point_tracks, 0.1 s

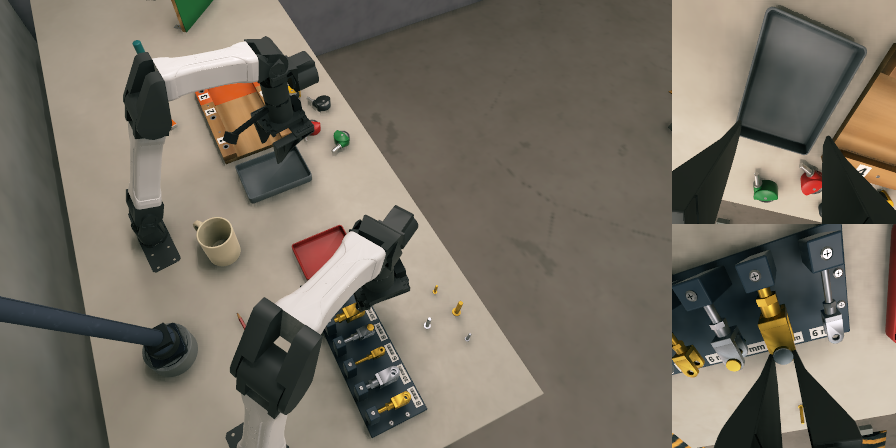R 49 160 932, 13 49 86, -35 -79 50, 17. L -156 -179 1116, 6 52 85, -55 -70 46, 75. Camera 1779, -4 -52 -85
0: (354.0, 279.8, 0.829)
1: (363.1, 311.1, 0.923)
2: (356.2, 295.0, 0.941)
10: (260.0, 112.3, 1.014)
11: (260.6, 136.3, 1.138)
12: (279.8, 160.9, 1.094)

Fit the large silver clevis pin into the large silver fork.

0: (354.0, 278.5, 0.824)
1: (362.9, 309.7, 0.919)
2: (356.4, 294.3, 0.936)
